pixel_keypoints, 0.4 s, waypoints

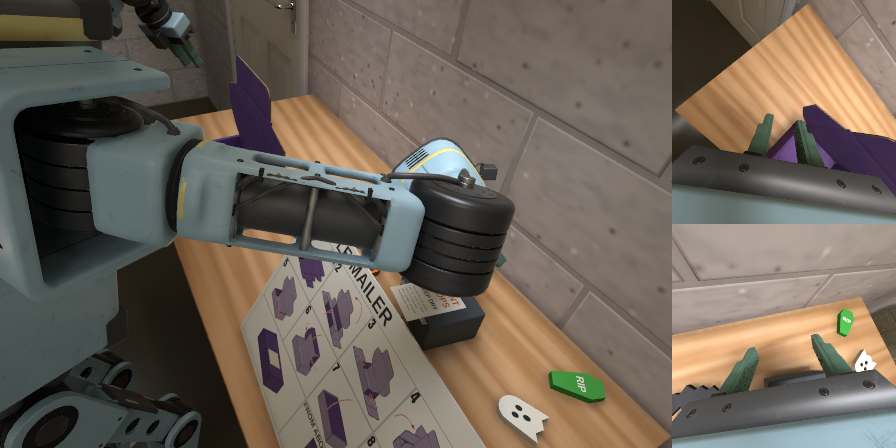R 272 49 794, 61 65 45, 33 31 -89, 74. L -350 -395 1039, 28 44 85, 88 25 -41, 30. Base. Camera 677, 6 -74 -67

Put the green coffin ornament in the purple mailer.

R682567423690607436718662434 L324193500 B500500500
